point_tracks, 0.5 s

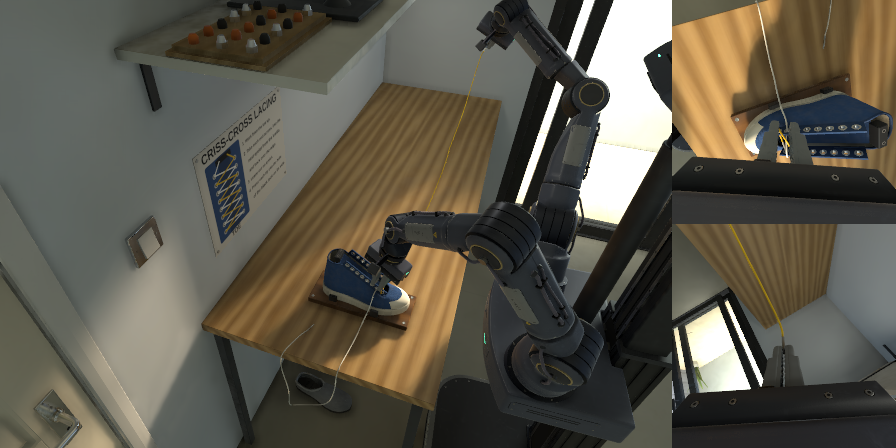R 491 -579 1413, 8 0 100, -78 -62 7, 2. L 112 157 1170, -19 66 72, -71 -60 37, 13. Base. Camera 1047, 0 -76 -65
0: (498.8, 25.9, 1.294)
1: (490.9, 44.7, 1.413)
2: (485.2, 40.6, 1.414)
10: (390.0, 254.6, 1.083)
11: (372.7, 278.3, 1.176)
12: (381.8, 286.3, 1.164)
base: (0.000, 0.000, 0.000)

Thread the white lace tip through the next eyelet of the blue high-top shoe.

0: (482.4, 45.1, 1.283)
1: (477.9, 72.4, 1.394)
2: (473.0, 67.7, 1.401)
10: (371.3, 258.3, 1.048)
11: (362.6, 284.8, 1.141)
12: (368.8, 294.2, 1.121)
